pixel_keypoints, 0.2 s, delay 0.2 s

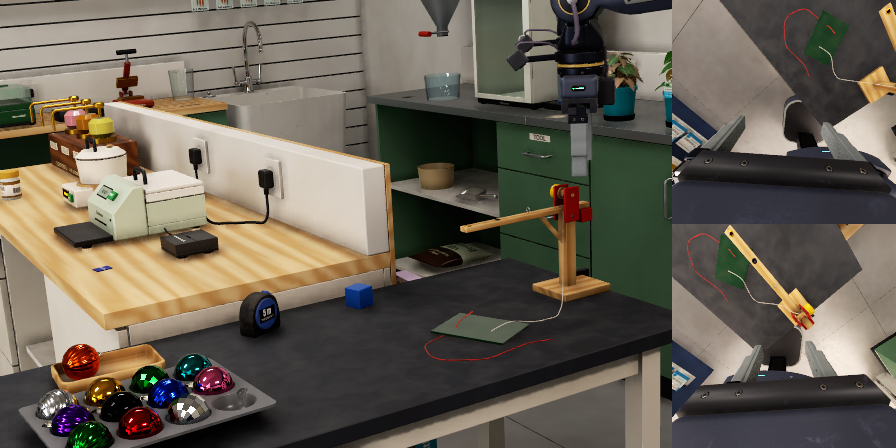R 410 -162 1726, 8 97 23, 14 -24 96, 60. L 346 -91 1441, 7 97 23, 28 -24 93, 110. Camera 575, -7 -97 -23

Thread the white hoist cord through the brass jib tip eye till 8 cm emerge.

R726301484734413493723405477 L742275500
